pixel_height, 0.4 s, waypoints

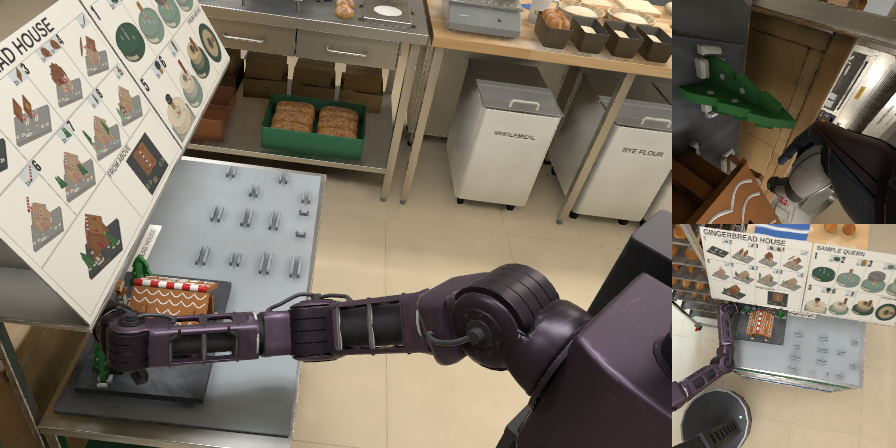R -304 741 649, 2 41 91, -100 7 -1, 9, tips 13 24 105, 13 55 106, 5 36 61, -8 34 55, -18 33 49. Base. Camera 855, 7 63 77, 99 -11 0

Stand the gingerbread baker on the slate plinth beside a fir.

R110329139500500500526t500477500i500523500m499500501r500500500l500500500 B500500500
